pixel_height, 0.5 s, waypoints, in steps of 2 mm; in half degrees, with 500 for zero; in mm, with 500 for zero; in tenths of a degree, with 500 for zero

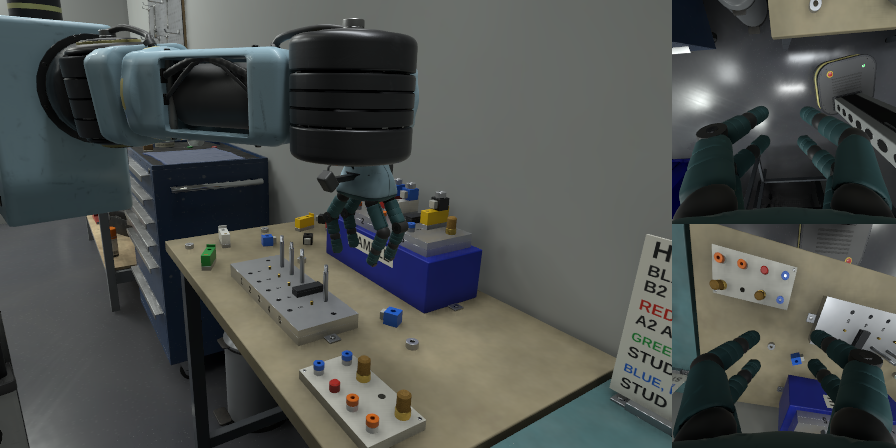R 47 241 651, 0 100 0, -72 0 70, 52, tips 19 -33 131, 19 36 132, -19 36 132, -19 -36 132. L -549 258 1121, 0 100 0, 46 0 -89, 32, tips 19 24 131, 19 -24 131, -19 -24 131, -19 24 131. Base. Camera 1288, 1 30 95, 100 -2 0

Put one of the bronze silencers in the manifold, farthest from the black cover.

R366287496500489500475t500513498i500485498m500485498r500515498 L111181515500500500501t500500500i500500500m500500500r500500500 B500500500
